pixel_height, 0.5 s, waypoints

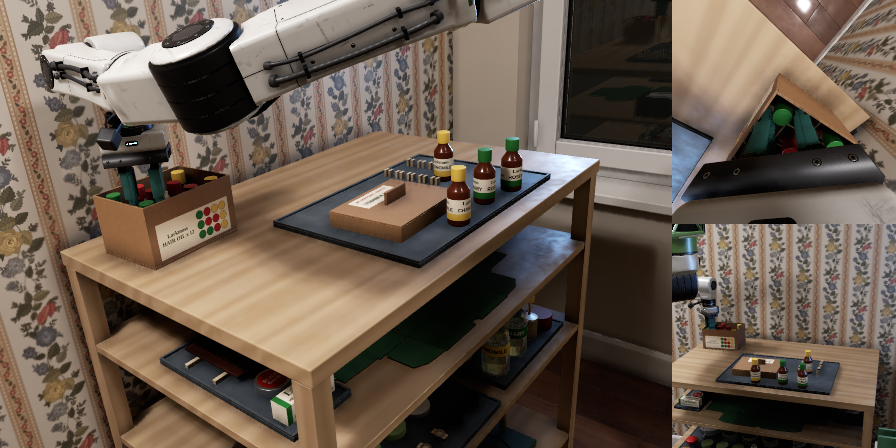R -322 319 906, 0 100 0, -99 0 -14, 29. Base. Camera 412, -3 38 92, 100 8 0

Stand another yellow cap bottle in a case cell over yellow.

R147180133500501500499 B500500500
